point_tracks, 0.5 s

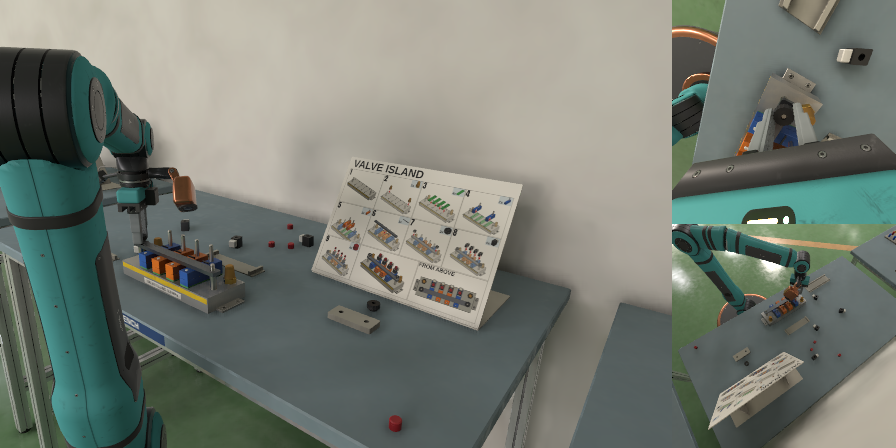R -452 28 1091, -3 95 31, -9 -31 95, 26. Camera 469, 4 -95 -31
0: (134.3, 184.2, 1.054)
1: (136.2, 238.3, 1.069)
2: (142.3, 231.7, 1.113)

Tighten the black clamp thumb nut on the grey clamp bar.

0: (134.3, 183.4, 1.052)
1: (134.9, 238.7, 1.061)
2: (143.6, 229.8, 1.119)
